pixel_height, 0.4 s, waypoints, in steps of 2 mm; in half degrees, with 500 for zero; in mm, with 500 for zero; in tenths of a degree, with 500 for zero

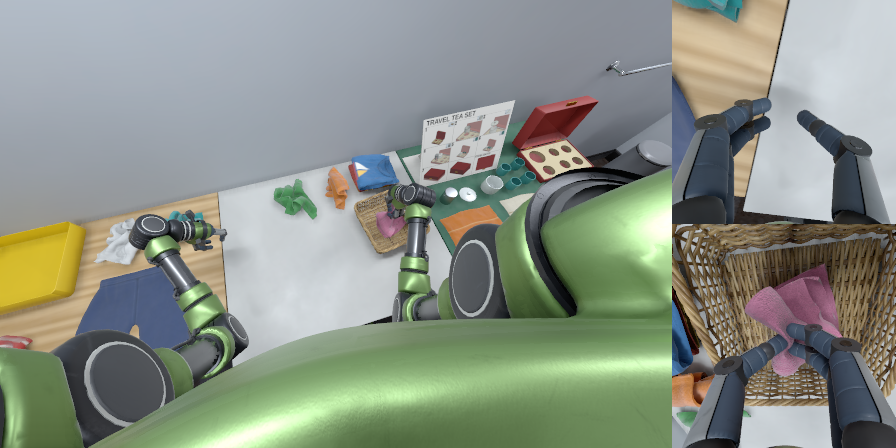R 224 820 458, -2 100 4, 41 5 -91, 0, tips 0 -4 143, 12 11 145, -12 11 145. L -439 774 305, -4 99 13, 90 -2 44, 28, tips 0 23 146, 12 -22 146, -12 -22 146. Base. Camera 1682, 0 90 44, 100 0 0

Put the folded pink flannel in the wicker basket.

R385208417511500505500t500521487i500483492m500483492 L214241454500500500499t500501500i500500500m500500500 B500500500
